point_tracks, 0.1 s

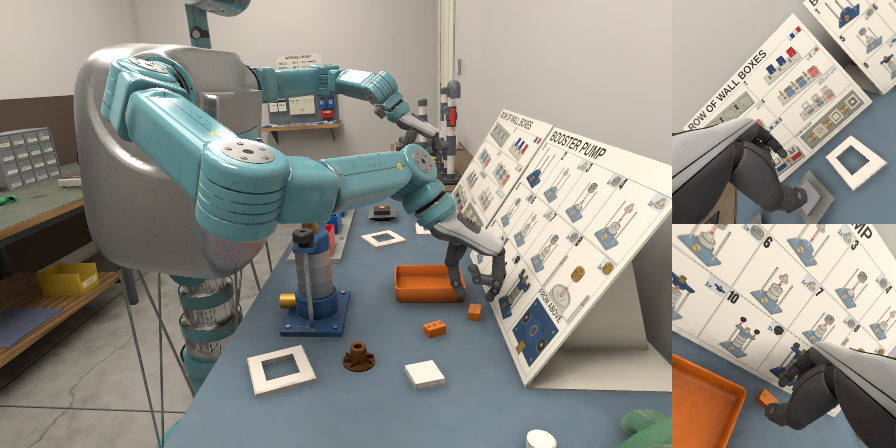R 223 108 699, 7 95 32, 93 6 -37, 16, tips 15 25 124, 15 68 125, 7 43 74. L 227 -153 1139, 7 95 31, -99 3 14, 32, tips 15 -14 124, 15 -79 125, 6 -43 74. Base. Camera 382, -7 -95 -31
0: (477.3, 219.6, 0.661)
1: (462.9, 289.7, 0.706)
2: (486.5, 292.3, 0.693)
3: (0.015, 0.025, 0.124)
4: (0.015, 0.068, 0.125)
5: (0.007, 0.043, 0.074)
10: (422.1, 116.6, 1.101)
11: (412.2, 164.4, 1.142)
12: (432.7, 163.5, 1.135)
13: (0.015, -0.014, 0.124)
14: (0.015, -0.079, 0.125)
15: (0.006, -0.043, 0.074)
base: (0.000, 0.000, 0.000)

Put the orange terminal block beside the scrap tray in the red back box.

0: (477.2, 222.8, 0.663)
1: (462.7, 292.5, 0.708)
2: (486.5, 295.2, 0.694)
4: (0.015, 0.069, 0.126)
5: (0.006, 0.043, 0.074)
10: (422.1, 116.6, 1.101)
11: (412.2, 164.4, 1.142)
12: (432.7, 163.4, 1.135)
13: (0.015, -0.013, 0.124)
